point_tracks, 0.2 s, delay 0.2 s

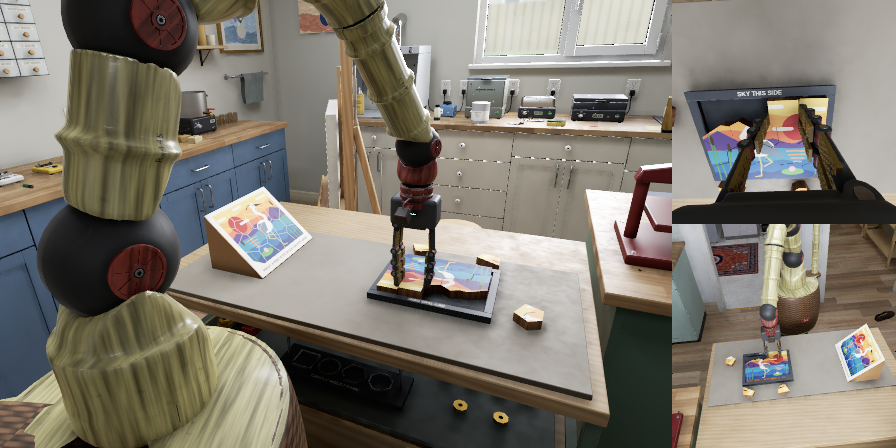R 164 110 898, 4 92 38, -91 -13 40, 46. Base. Camera 1359, -3 -92 -38
0: (414.2, 222.5, 0.852)
1: (427.8, 277.7, 0.884)
2: (397.2, 272.2, 0.911)
base: (0.000, 0.000, 0.000)

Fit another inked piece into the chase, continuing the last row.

0: (414.0, 222.7, 0.852)
1: (431.3, 278.6, 0.881)
2: (393.7, 271.8, 0.914)
